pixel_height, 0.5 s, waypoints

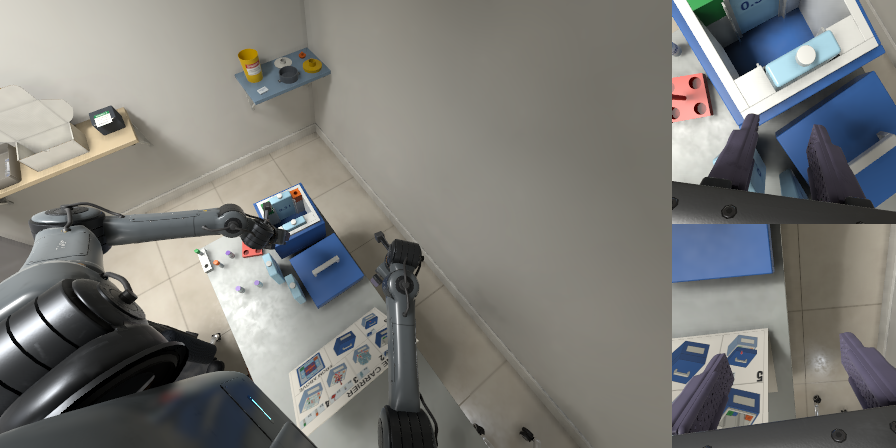R 166 781 191, -2 100 3, 78 -1 63, 94. L -203 808 333, 8 93 36, 98 -1 -19, 44. Base. Camera 1073, 0 91 42, 100 0 0

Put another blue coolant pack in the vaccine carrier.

R386272292 L288272237500434500514 B500500500
